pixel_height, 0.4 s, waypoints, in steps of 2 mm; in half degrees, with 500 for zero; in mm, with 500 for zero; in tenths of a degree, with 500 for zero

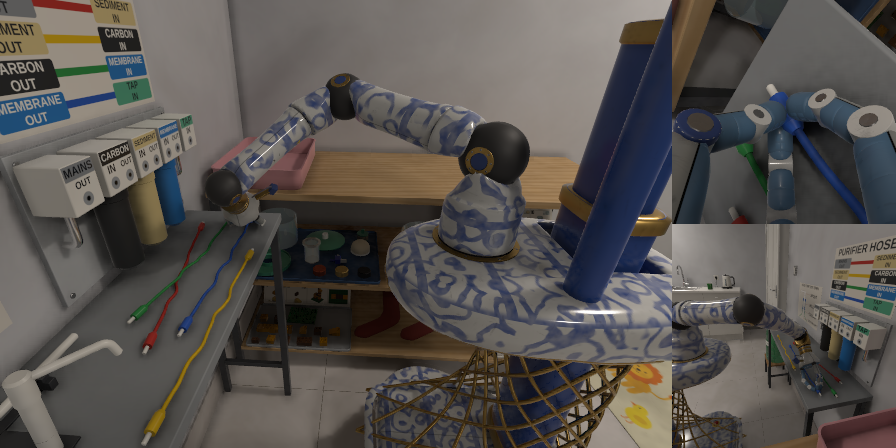R -233 425 851, -3 64 76, 1 77 -64, 6, tips 0 -7 144, 12 4 145, -12 4 145. Base. Camera 1226, 0 46 89, 100 -1 0

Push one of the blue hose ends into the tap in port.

R248211410500500500494t500506498i483494490m517494491 B500500500
